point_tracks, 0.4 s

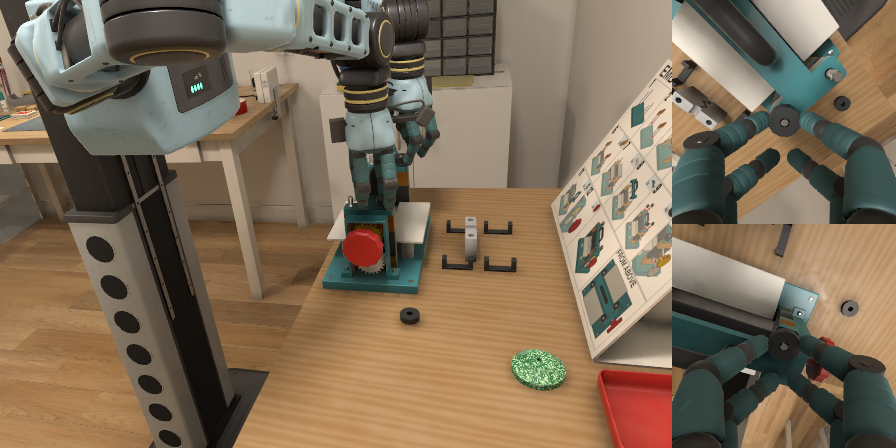R 56 -40 743, 10 88 46, 9 45 -89, 23, tips 19 -20 131, 19 20 131, -19 10 128, -19 -12 129. L 130 -128 895, 10 88 46, -52 -35 78, 22, tips 19 19 131, 19 -19 131, -19 -11 128, -19 11 128. Base. Camera 1257, -10 -88 -46
0: (366.8, 116.2, 0.688)
1: (370.7, 190.1, 0.762)
2: (375.3, 201.8, 0.724)
3: (0.019, -0.020, 0.131)
4: (0.019, 0.020, 0.131)
5: (-0.019, 0.010, 0.128)
6: (-0.019, -0.012, 0.129)
10: (405.8, 82.8, 0.840)
11: (400.9, 148.2, 0.911)
12: (415.8, 153.8, 0.878)
13: (0.019, 0.019, 0.131)
14: (0.019, -0.019, 0.131)
15: (-0.019, -0.011, 0.128)
16: (-0.019, 0.011, 0.128)
base: (0.000, 0.000, 0.000)

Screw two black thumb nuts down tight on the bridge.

0: (365.9, 115.8, 0.692)
1: (373.5, 188.0, 0.769)
2: (371.3, 202.5, 0.724)
3: (0.019, -0.024, 0.130)
4: (0.019, 0.025, 0.131)
5: (-0.019, 0.012, 0.127)
6: (-0.019, -0.014, 0.128)
10: (407.1, 83.3, 0.836)
11: (403.4, 147.8, 0.913)
12: (415.9, 155.9, 0.870)
13: (0.019, 0.024, 0.131)
14: (0.019, -0.024, 0.131)
15: (-0.019, -0.014, 0.128)
16: (-0.019, 0.013, 0.128)
